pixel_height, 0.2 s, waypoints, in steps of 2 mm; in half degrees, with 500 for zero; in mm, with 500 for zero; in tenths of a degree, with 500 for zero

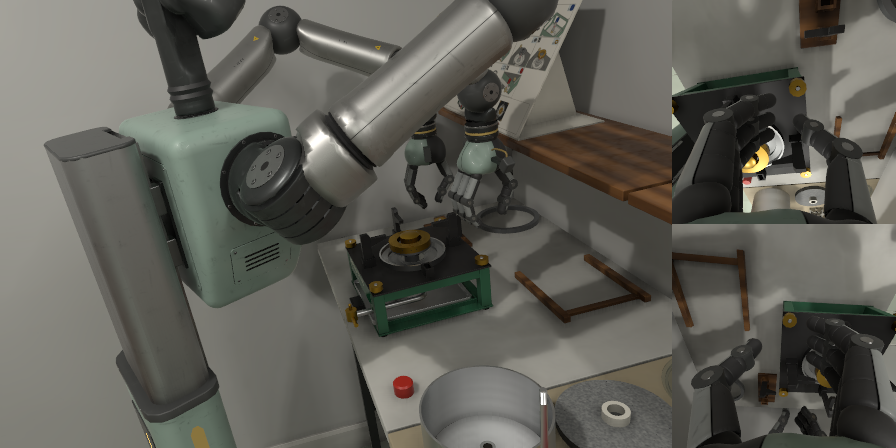R 222 427 968, -1 100 0, -94 -1 -33, 51, tips 0 -35 145, 23 33 146, 0 34 147, -23 33 147. L 143 460 1176, 0 100 -1, 100 0 -2, 19, tips 0 19 145, 23 -18 147, 0 -18 147, -23 -17 147. Base. Camera 1448, -7 38 92, 99 17 0

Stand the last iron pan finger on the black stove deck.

R485210511500500500501t500500500i500500501m500500500r500500499 L435196487503540498501t500500501i500500500m500499500r500499500 B500500500
